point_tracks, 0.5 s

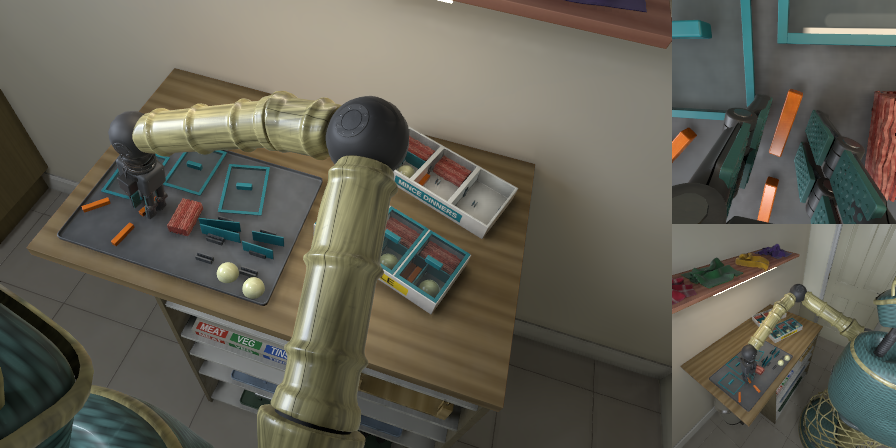R -420 -50 1139, -20 50 84, 82 56 -14, 33. Base. Camera 954, 5 -58 -82
0: (140.5, 168.9, 1.038)
1: (138.1, 193.9, 1.143)
2: (156.1, 207.0, 1.136)
base: (0.000, 0.000, 0.000)

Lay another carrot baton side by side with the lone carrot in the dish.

0: (140.9, 170.9, 1.042)
1: (142.5, 198.5, 1.146)
2: (152.3, 205.6, 1.142)
